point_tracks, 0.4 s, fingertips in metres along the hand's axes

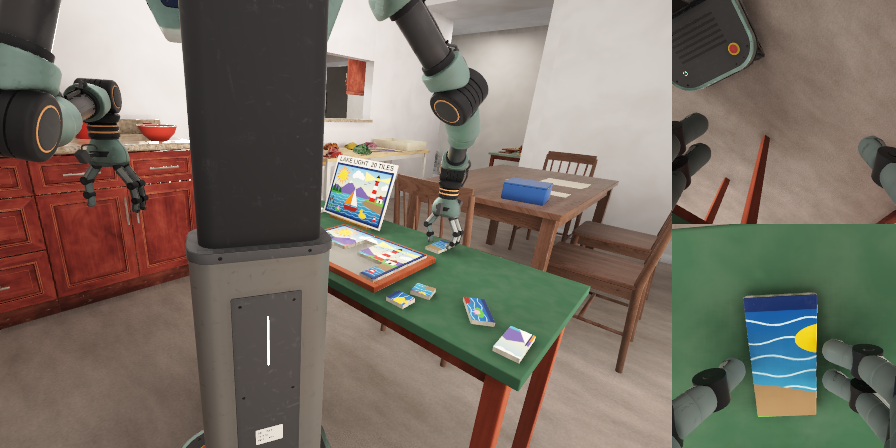R 341 56 1136, -6 95 32, 68 27 -68, 53, tips 0 -36 146, 12 34 146, -12 35 146. L -516 -50 814, -5 95 32, -99 -9 11, 103, tips 0 61 145, 12 -59 147, -12 -59 147. Base. Camera 422, 5 -95 -32
0: (445.5, 204.7, 1.098)
1: (430.0, 236.9, 1.161)
2: (449.9, 243.6, 1.111)
3 thumb: (0.000, -0.036, 0.146)
4 index: (0.012, 0.034, 0.146)
5 middle: (-0.012, 0.035, 0.146)
10: (105.9, 149.6, 0.776)
11: (90.0, 199.5, 0.821)
12: (138.6, 203.8, 0.808)
13 thumb: (0.000, 0.061, 0.145)
14 index: (0.012, -0.059, 0.147)
15 middle: (-0.012, -0.059, 0.147)
base: (0.000, 0.000, 0.000)

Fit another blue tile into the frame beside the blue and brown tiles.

0: (444.5, 207.8, 1.102)
1: (432.3, 240.7, 1.157)
2: (446.0, 245.4, 1.123)
3 thumb: (0.000, -0.029, 0.146)
4 index: (0.012, 0.030, 0.146)
5 middle: (-0.012, 0.027, 0.146)
10: (105.8, 149.6, 0.776)
11: (89.9, 199.5, 0.821)
12: (138.5, 203.9, 0.808)
14 index: (0.012, -0.060, 0.147)
15 middle: (-0.012, -0.060, 0.147)
